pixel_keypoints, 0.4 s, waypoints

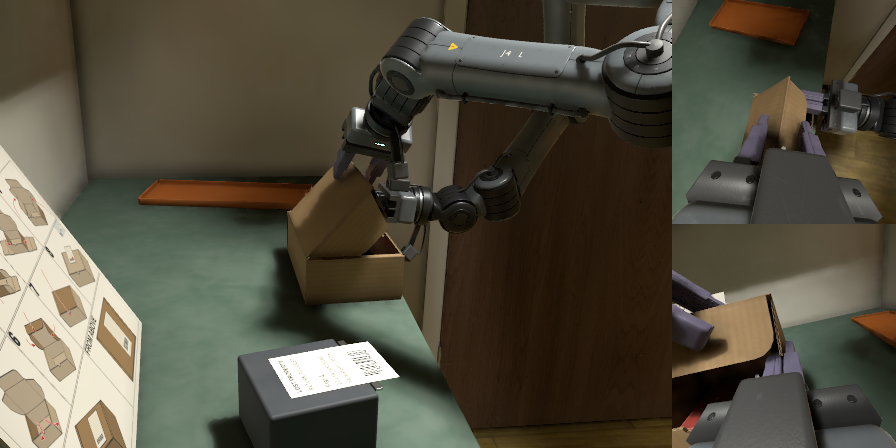R 9 -46 1178, -98 -10 -18, -15 -28 95, 6. L 30 -84 1091, -32 50 81, 95 17 26, 44. Base. Camera 1242, 2 -94 -33

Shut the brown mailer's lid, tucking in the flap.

R585470504521465499518456510 L529343492545412497494418500 B500500500
